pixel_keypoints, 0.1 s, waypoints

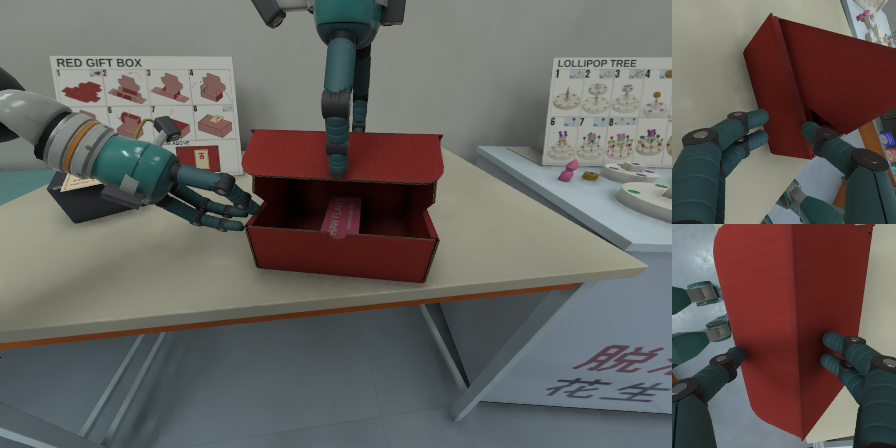R 9 -86 248, 0 83 56, 15 -55 82, 75, tips 0 -47 146, 12 46 147, -12 45 147. L -134 -16 318, 72 37 59, 69 -27 -67, 32, tips 0 26 146, 12 -23 147, -12 -23 147. Base. Head 0 35. Camera 242, 0 -82 -57

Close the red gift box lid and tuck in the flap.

R510196579501420588511382549t500501500i500499500m500499500 L302420497413477509399491498t500498500i500500500m500499500 B500500500 E496497
